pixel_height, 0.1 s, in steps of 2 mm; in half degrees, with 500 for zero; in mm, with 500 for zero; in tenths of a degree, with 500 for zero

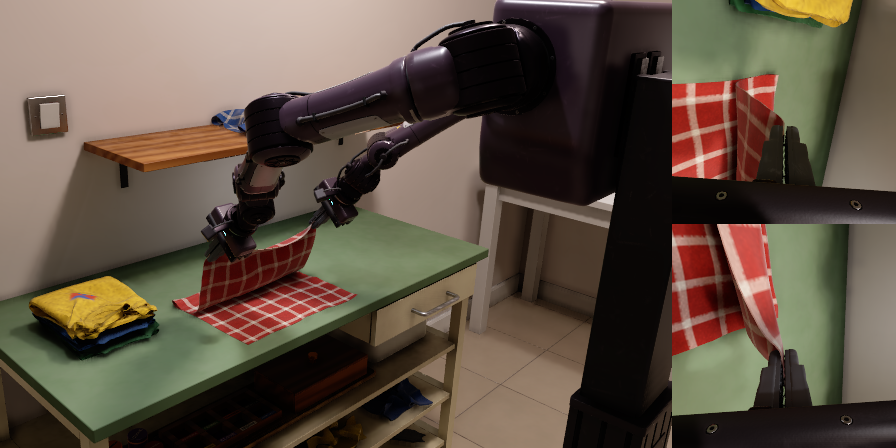R -28 555 1595, -51 72 47, -53 -69 49, 2. L -244 555 1359, -51 72 47, -54 -69 49, 2. Base. Camera 1492, 1 33 94, 100 -4 0

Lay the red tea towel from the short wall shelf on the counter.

R321230461499500499498 L218263461499500499499 B500500500
